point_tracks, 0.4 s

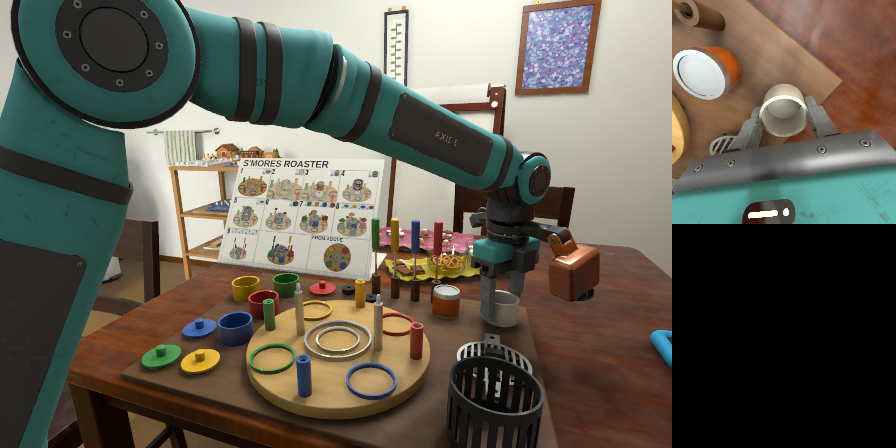R 289 141 652, 2 96 27, 89 -14 43, 57. Camera 359, -3 -96 -27
0: (506.4, 238.2, 0.620)
1: (483.9, 308.5, 0.636)
2: (514.4, 298.3, 0.669)

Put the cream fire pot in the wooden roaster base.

0: (478.6, 199.7, 0.585)
1: (457.0, 274.7, 0.602)
2: (488.0, 266.3, 0.633)
